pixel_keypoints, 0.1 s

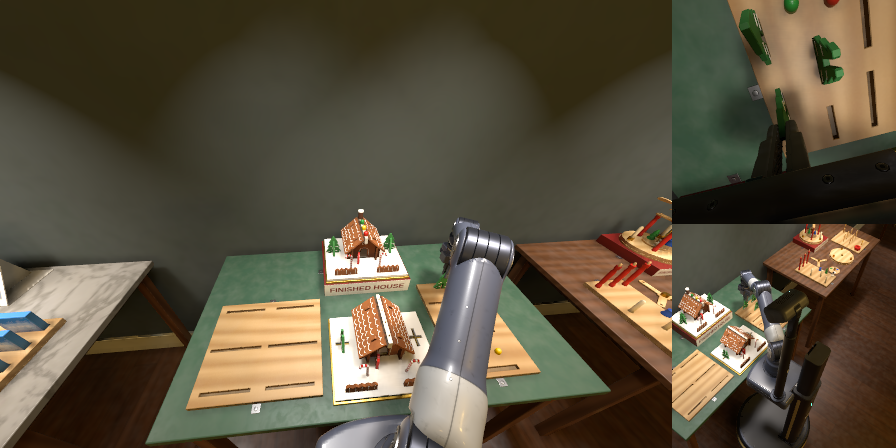R 437 197 887, 0 81 58, 8 58 -81, 8. Base. Camera 782, 0 -81 -59

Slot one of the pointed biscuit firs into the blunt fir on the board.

R619531478609564475610569485 B500500500
